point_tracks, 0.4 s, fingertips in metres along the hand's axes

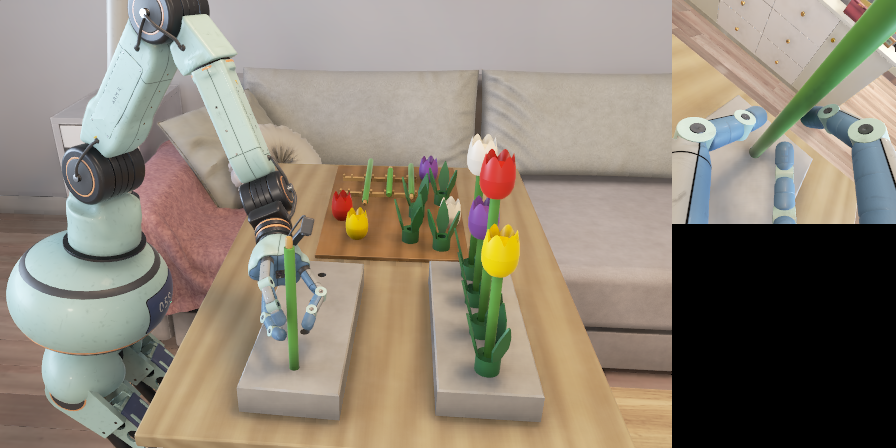R -69 144 923, 19 76 -63, -98 11 -17, 33, tips 0 -26 147, 22 13 147, -20 12 146. Base. Camera 665, -1 -89 -45
0: (276.5, 257.1, 0.998)
1: (305.9, 319.7, 0.927)
2: (269.5, 324.8, 0.918)
3 thumb: (0.000, -0.026, 0.147)
4 index: (0.022, 0.013, 0.147)
5 middle: (-0.020, 0.012, 0.146)
base: (0.000, 0.000, 0.000)

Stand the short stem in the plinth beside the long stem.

0: (275.1, 244.8, 1.015)
1: (304.1, 305.3, 0.944)
2: (268.4, 310.3, 0.935)
4 index: (0.021, 0.012, 0.147)
5 middle: (-0.022, 0.012, 0.147)
